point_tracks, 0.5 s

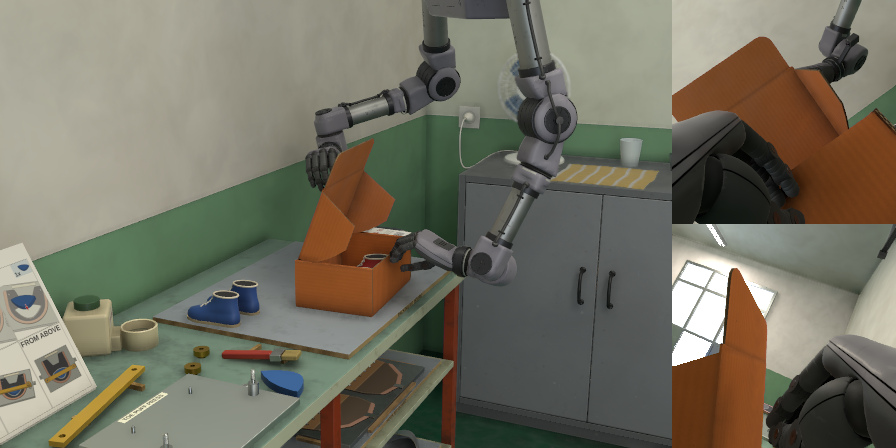R -8 -88 2047, 7 84 -54, -25 -51 -82, 0, tips 14 43 123, 21 53 126, 5 51 126, -11 51 122, -29 52 110. L 146 83 1934, -70 45 55, 50 87 -6, 10, tips 15 -34 125, 22 -60 125, 5 -59 125, -12 -60 121, -31 -61 109. Base. Camera 686, -1 -96 -26
0: (328.4, 144.0, 2.112)
1: (332.7, 187.3, 2.055)
2: (330.5, 182.6, 2.038)
3: (0.014, 0.043, 0.123)
4: (0.021, 0.053, 0.126)
5: (0.005, 0.051, 0.126)
6: (-0.011, 0.051, 0.122)
7: (-0.029, 0.052, 0.110)
10: (444.0, 236.8, 1.867)
11: (405.2, 266.6, 1.933)
12: (398.3, 254.8, 1.935)
13: (0.015, -0.034, 0.125)
14: (0.022, -0.060, 0.125)
15: (0.005, -0.059, 0.125)
16: (-0.012, -0.060, 0.121)
17: (-0.031, -0.061, 0.109)
base: (0.000, 0.000, 0.000)

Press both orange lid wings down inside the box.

0: (362.0, 150.9, 2.164)
1: (354.9, 191.7, 2.103)
2: (352.7, 186.5, 2.088)
3: (0.015, 0.046, 0.123)
4: (0.020, 0.049, 0.125)
5: (0.005, 0.050, 0.125)
7: (-0.029, 0.053, 0.110)
10: (445.9, 230.7, 1.787)
11: (405.8, 255.4, 1.866)
12: (400.1, 242.3, 1.868)
14: (0.022, -0.060, 0.126)
15: (0.005, -0.059, 0.126)
16: (-0.012, -0.061, 0.121)
